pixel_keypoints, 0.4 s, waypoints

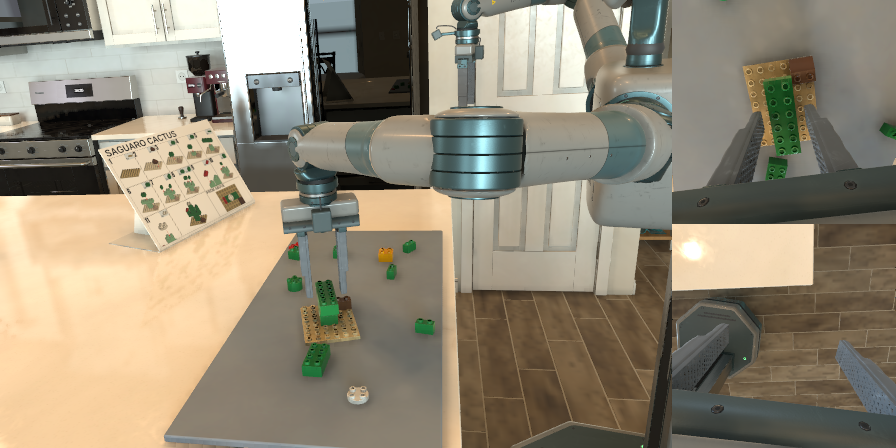R 376 -346 1608, 7 94 34, 36 -35 87, 128. L -18 113 1001, 7 94 35, 99 -11 9, 49. Base. Camera 537, -7 -94 -35

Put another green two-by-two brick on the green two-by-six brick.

R629255500 L486457573509543569473548572 B500500500
